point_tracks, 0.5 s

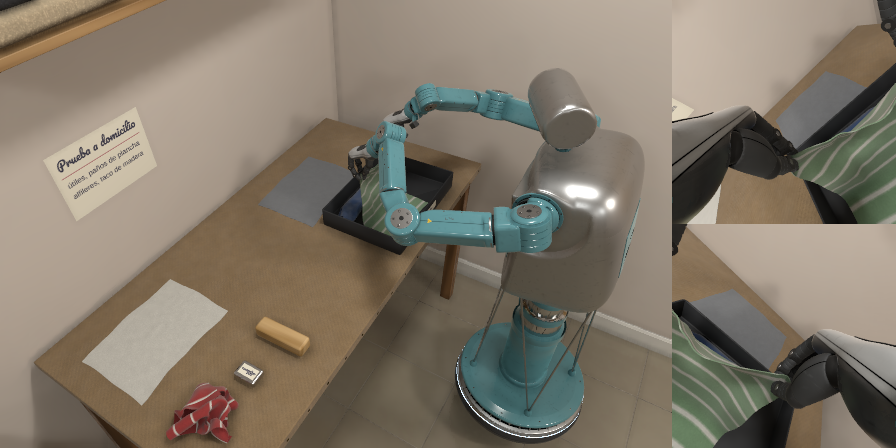R 195 -281 1732, 3 72 69, -83 -36 42, 0, tips 16 42 122, 22 53 124, 4 53 124. L 81 -157 1609, 3 72 69, 84 36 -41, 0, tips 15 -40 125, 24 -51 126, 4 -49 126. Base. Camera 2006, -6 -73 -68
0: (393.4, 111.1, 1.650)
1: (394.2, 142.5, 1.728)
2: (389.1, 140.8, 1.737)
3: (0.016, 0.042, 0.122)
4: (0.022, 0.053, 0.124)
5: (0.004, 0.053, 0.124)
10: (360.6, 142.8, 1.526)
11: (363.1, 174.9, 1.605)
12: (357.7, 172.9, 1.613)
13: (0.015, -0.040, 0.125)
14: (0.024, -0.051, 0.126)
15: (0.004, -0.049, 0.126)
base: (0.000, 0.000, 0.000)

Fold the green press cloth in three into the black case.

0: (395.3, 112.2, 1.647)
1: (395.9, 143.5, 1.726)
2: (390.8, 141.8, 1.734)
3: (0.016, 0.049, 0.120)
4: (0.021, 0.049, 0.122)
5: (0.004, 0.053, 0.123)
10: (362.4, 143.6, 1.523)
11: (364.9, 175.9, 1.601)
12: (359.6, 173.9, 1.610)
13: (0.016, -0.057, 0.119)
14: (0.020, -0.039, 0.121)
15: (0.005, -0.044, 0.123)
